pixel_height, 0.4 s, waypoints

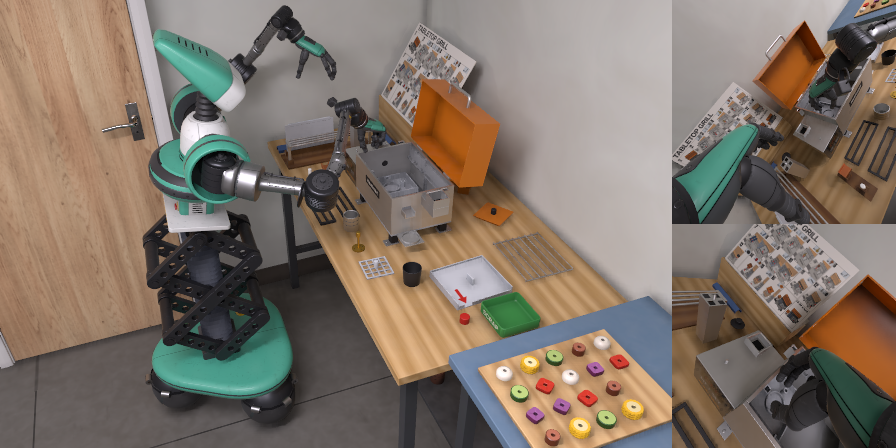R 77 1051 1914, 1 100 7, 77 -5 64, 27, tips 15 26 124, 24 68 125, 6 68 125, -10 40 66, -21 39 59. L -103 862 2082, -1 100 0, -99 -1 14, 96, tips 15 12 123, 21 -106 124, 4 -106 125, -13 -107 122, -28 -104 102. Base. Camera 1265, -2 58 81, 100 4 0

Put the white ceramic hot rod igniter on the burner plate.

R331149171504458507503t500498500i500501500m500501500r500500500l500500500 L314075403 B500500500
